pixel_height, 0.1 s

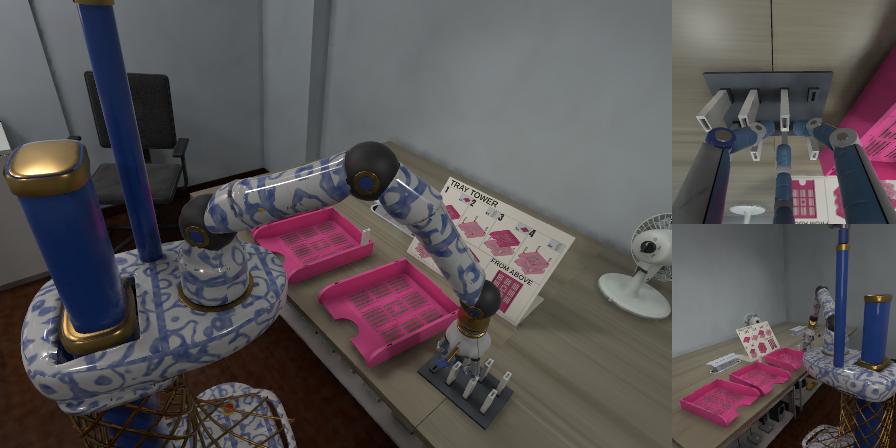R 365 733 561, 19 97 18, -23 -14 96, 26, tips 0 -21 147, 18 10 147, -18 10 146. Base. Camera 822, 5 56 83, 100 -10 0

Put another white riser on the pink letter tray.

R459363074500500500499t500501500i500500500m501499500 B500500500
